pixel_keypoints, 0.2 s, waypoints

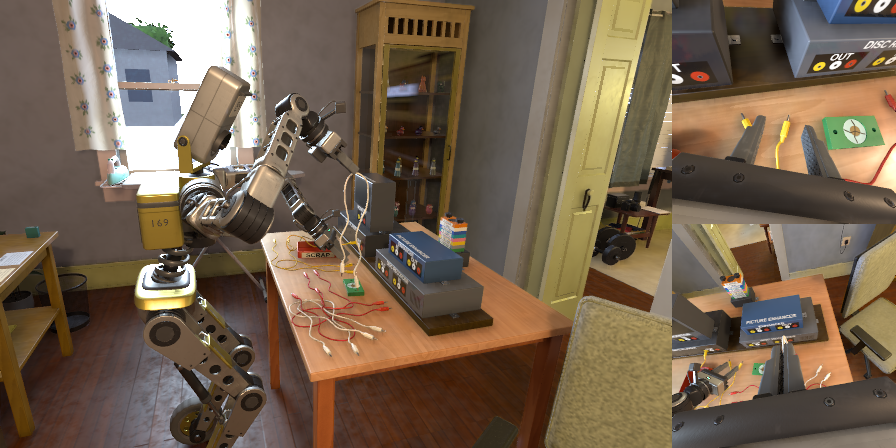R 41 -140 1015, 67 56 48, 38 29 -88, 3. L 32 114 1419, 69 71 15, -11 31 -95, 46. Base. Camera 1409, 2 -95 -31

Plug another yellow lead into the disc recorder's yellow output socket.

R482367500512413503517417497 L484514497507555496509544497 B500500500
